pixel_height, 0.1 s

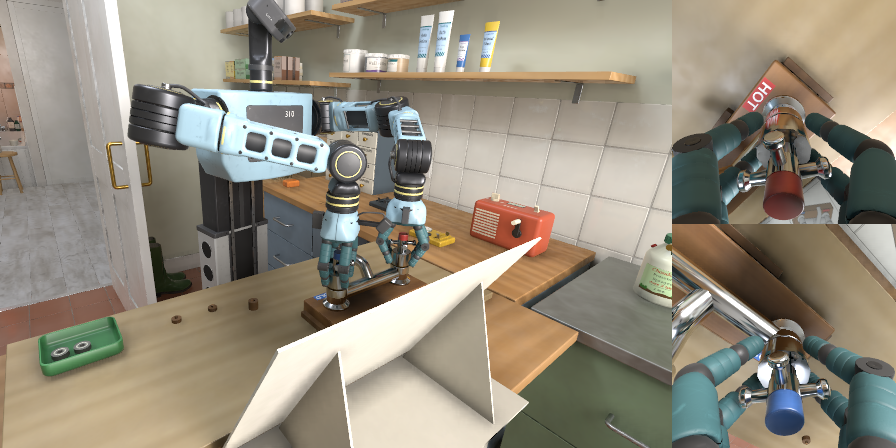R 19 335 641, -1 100 0, -21 -1 -98, 32, tips 19 -24 131, 19 24 131, -19 23 131, -19 -24 131. L 161 339 753, 0 100 0, 98 0 -21, 34, tips 18 25 131, 19 -25 131, -19 -25 131, -19 25 131. Base. Camera 446, 2 34 94, 100 -5 0

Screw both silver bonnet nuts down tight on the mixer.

R337274111500427500501t500500500i500500500m500501500r500499500 L400255107500428500499i500500500m500500500r500500500 B500500500
